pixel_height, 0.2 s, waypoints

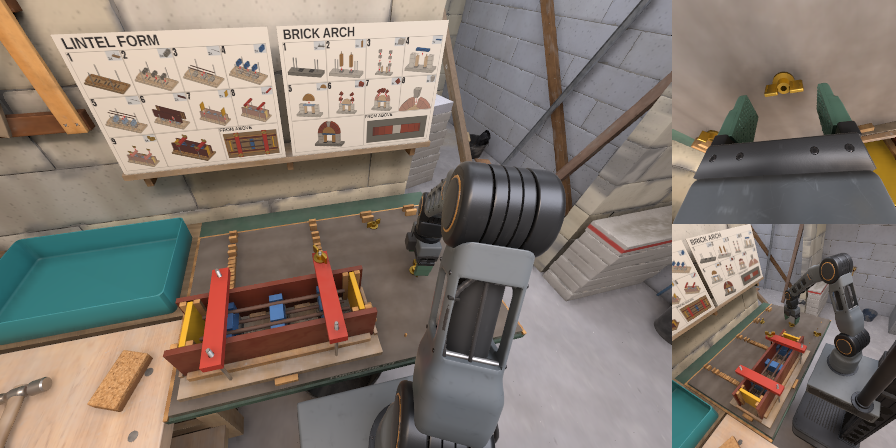R 232 603 483, 0 100 1, -2 1 -100, 74. Base. Head -12 44. Camera 677, 0 69 72, 100 0 0

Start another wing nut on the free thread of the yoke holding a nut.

R416264048 B500500500
